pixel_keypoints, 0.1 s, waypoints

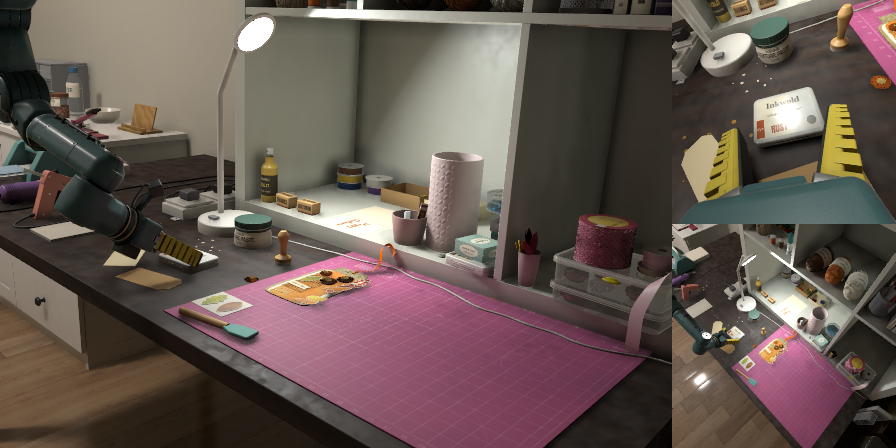R -301 55 1292, 48 38 79, 79 20 -58, 92. Base. Camera 1197, 4 -96 -28

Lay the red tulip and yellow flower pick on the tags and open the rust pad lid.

R299517506325542505362562505 B500500500
